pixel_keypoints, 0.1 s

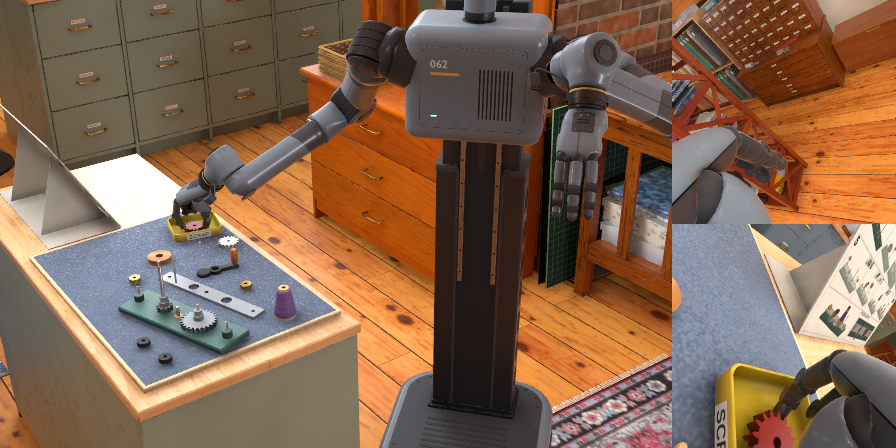R -353 -2 2364, 7 76 65, -95 -15 28, 26, tips 17 19 124, 26 77 125, 6 45 64, -14 43 57. L 371 -48 1513, 4 89 45, 28 -44 85, 96, tips 17 13 122, 29 -106 123, 6 -107 125, -18 -107 121. Base. Camera 1094, -3 -89 -45

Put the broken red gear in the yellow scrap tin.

R351442500368499499350495500t500499500i500502500m500500500r500500500 L734350500 B500500500
